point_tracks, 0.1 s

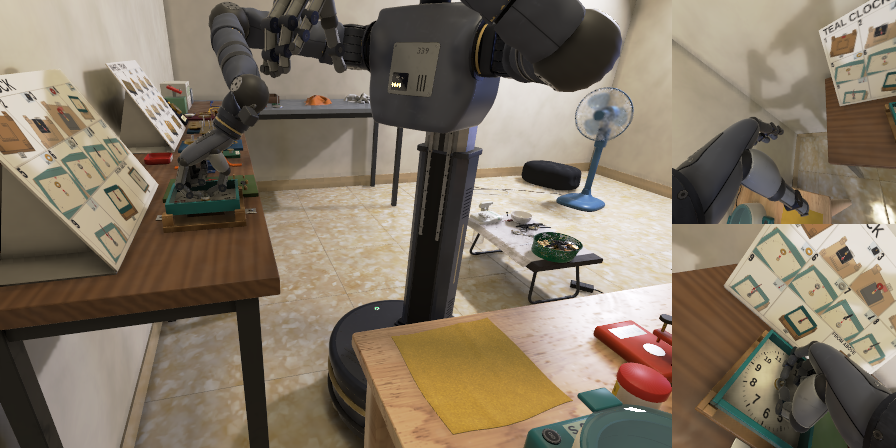R -262 -52 778, -2 92 40, -94 12 -32, 3, tips 14 33 108, 21 59 109, 7 45 69, -10 41 63, -22 41 56. L -35 -200 486, -2 92 40, 69 -28 67, 96, tips 15 12 123, 21 -106 124, 4 -106 125, -13 -107 122, -28 -104 102. Base. Camera 1166, 2 -92 -40
0: (196.5, 136.6, 0.730)
1: (209.8, 196.5, 0.782)
2: (197.5, 197.6, 0.774)
3: (0.014, 0.033, 0.108)
4: (0.021, 0.059, 0.109)
5: (0.007, 0.045, 0.069)
6: (-0.010, 0.041, 0.063)
7: (-0.022, 0.041, 0.056)
10: (305.7, -52.6, 0.438)
11: (338.6, 62.6, 0.525)
12: (269.4, 63.0, 0.448)
13: (0.015, 0.012, 0.123)
14: (0.021, -0.106, 0.124)
15: (0.004, -0.106, 0.125)
16: (-0.013, -0.107, 0.122)
17: (-0.028, -0.104, 0.102)
base: (0.000, 0.000, 0.000)

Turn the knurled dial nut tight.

0: (196.6, 137.3, 0.730)
1: (209.1, 197.2, 0.781)
2: (198.6, 198.2, 0.775)
3: (0.019, 0.042, 0.103)
4: (0.020, 0.052, 0.105)
5: (0.007, 0.045, 0.070)
10: (305.6, -52.6, 0.438)
11: (338.5, 62.7, 0.525)
12: (269.3, 63.1, 0.448)
